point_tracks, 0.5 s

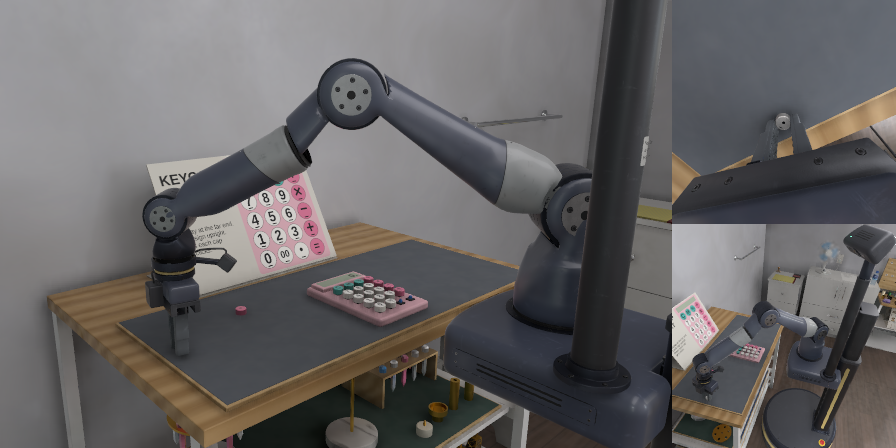R -260 199 983, -1 97 26, 49 23 -84, 20. Base. Camera 474, 1 -97 -26
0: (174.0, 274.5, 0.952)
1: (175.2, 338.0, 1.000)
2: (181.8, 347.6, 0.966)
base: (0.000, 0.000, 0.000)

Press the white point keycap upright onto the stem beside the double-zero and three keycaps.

0: (199.0, 244.9, 0.957)
1: (199.5, 312.0, 0.995)
2: (206.0, 315.5, 0.981)
